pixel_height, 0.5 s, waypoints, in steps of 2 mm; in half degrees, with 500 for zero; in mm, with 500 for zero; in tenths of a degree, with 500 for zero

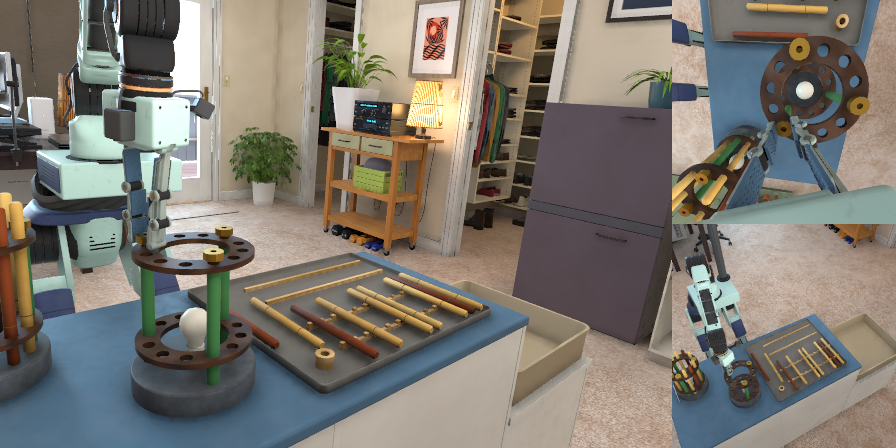R -247 195 643, -5 100 7, 87 8 -48, 24. Base. Camera 1131, 2 25 97, 100 -7 0

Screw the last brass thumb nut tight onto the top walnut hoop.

R146228469492629509476 B500500500
